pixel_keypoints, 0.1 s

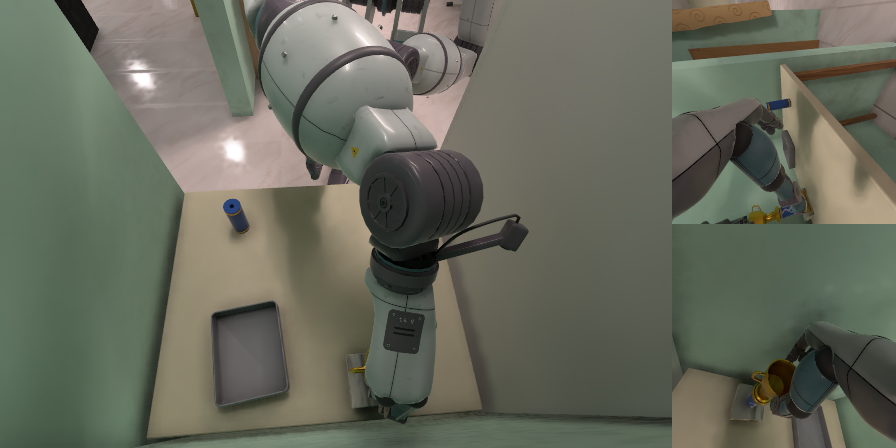R 72 183 451, -1 47 88, -18 87 -46, 40, tips 20 17 153, 21 100 154, 8 54 85. L 25 -120 774, 6 100 2, 100 -6 5, 119, tips 21 14 152, 30 -130 154, 6 -130 154. Base. Camera 723, 2 -47 -88

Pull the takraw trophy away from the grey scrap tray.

R578662485560662482556716496t503531494i504470494m500500497 L507338500541416499479421500t500500500i500500500m500500500 B500500500
